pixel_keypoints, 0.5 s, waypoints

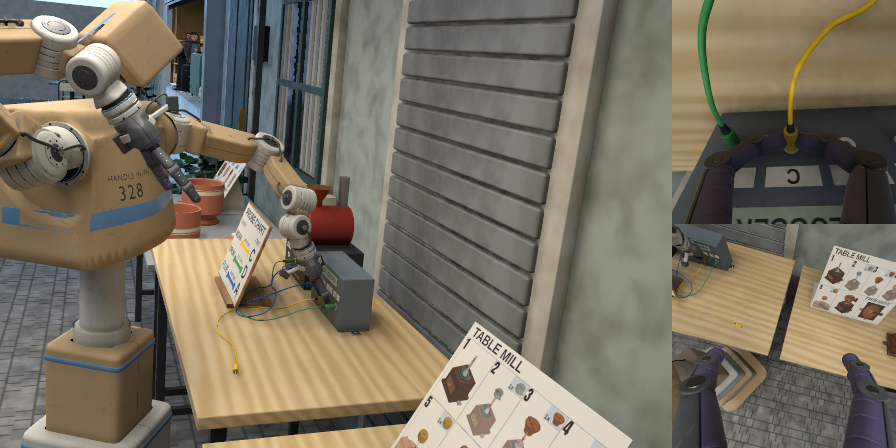R -269 -60 1177, 46 77 44, 51 18 -84, 126, tips 0 -74 146, 0 74 147. L -29 213 1898, 33 88 34, -31 -24 92, 7, tips 0 19 130, 0 -5 131. Base. Camera 710, 9 -97 -23

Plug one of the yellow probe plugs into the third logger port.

R302360500330438500358455500 L474558500486609507492619494t500517499i500476499 B500500500
